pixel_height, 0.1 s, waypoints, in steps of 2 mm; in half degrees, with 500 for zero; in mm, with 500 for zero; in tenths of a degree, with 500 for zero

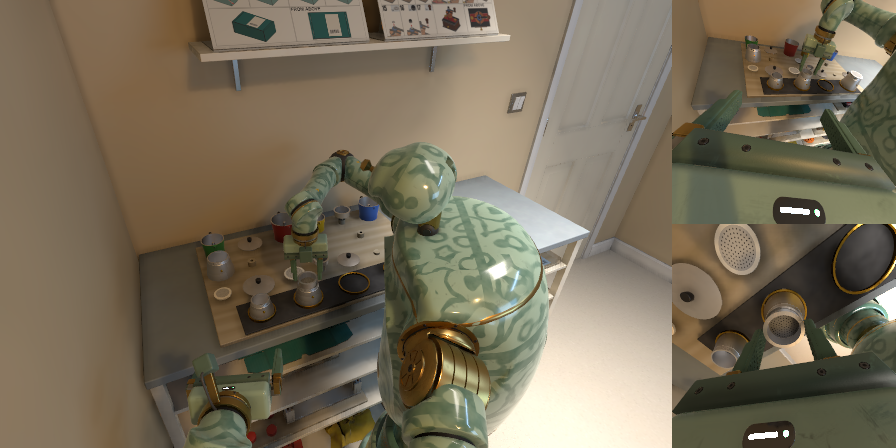R -77 672 805, 0 100 1, 100 0 7, 55. L -159 547 430, -7 32 95, 100 -2 8, 110. Base. Camera 1637, 0 53 85, 100 0 0

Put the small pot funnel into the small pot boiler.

R307277477500500500490 L242359545501500499500
